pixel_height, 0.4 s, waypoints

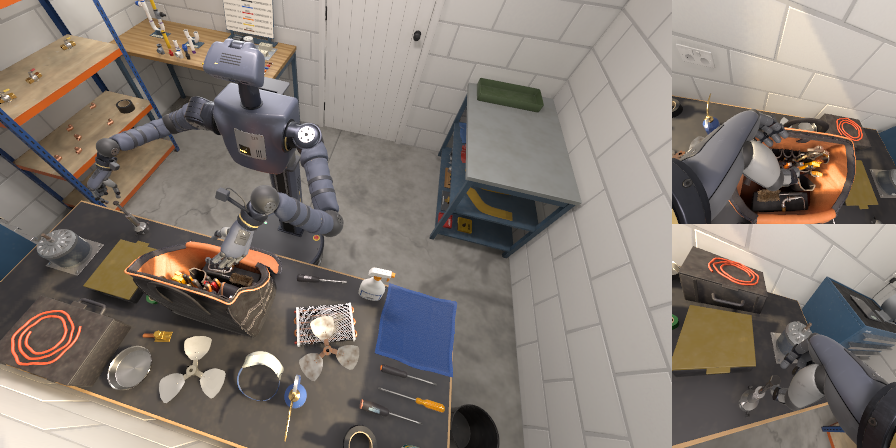R -912 987 737, 7 99 -15, -73 -5 -69, 18, tips 15 24 124, 15 70 126, 6 43 74, -10 40 66, -21 39 60. L -309 711 366, -75 65 15, 1 -22 98, 49, tips 15 -15 124, 21 -79 125, 4 -79 126, -12 -80 122, -27 -82 109. Base. Camera 1250, 4 84 54, 100 -5 0

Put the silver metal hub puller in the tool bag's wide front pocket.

R114201238500509499496t500504500i500496500m500500500r500500500l500500500 L212248539500500500501t500500500i500499500m500500500r500500500l500500500 B500500500
